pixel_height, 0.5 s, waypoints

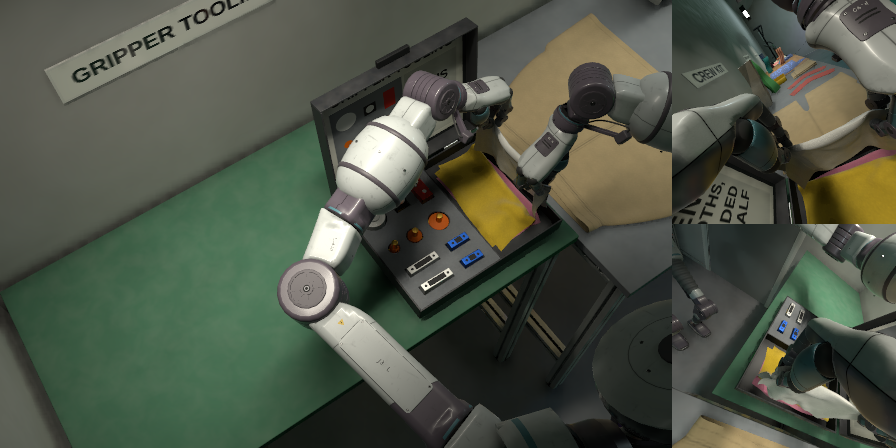R 375 1345 844, 14 99 10, -84 17 -51, 0, tips 20 49 154, 30 64 155, 6 62 155. L 286 1315 993, 21 97 13, -79 25 -56, 0, tips 21 -51 151, 31 -67 154, 6 -65 152. Base. Camera 1490, -4 87 49, 100 4 0

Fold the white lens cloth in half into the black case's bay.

R543182139500500500500t504527490i499483492m501491495 L497117169500500500500t502484494i498512495m500502499 B500501500
